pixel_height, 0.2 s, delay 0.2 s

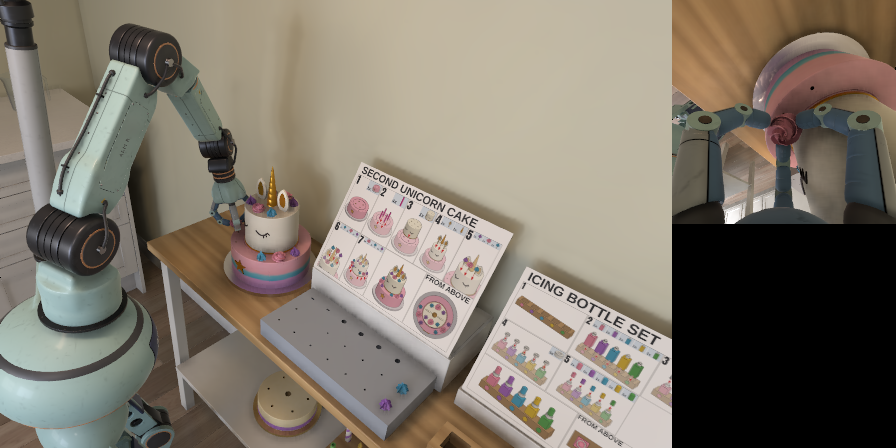R -223 771 1149, 19 98 -4, 96 -19 -19, 32, tips 0 -25 132, 21 11 132, -20 11 132. Base. Camera 845, 5 54 84, 100 -8 0

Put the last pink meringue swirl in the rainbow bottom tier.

R236226067500500500501t500499500i501501500m499501500 B500500500
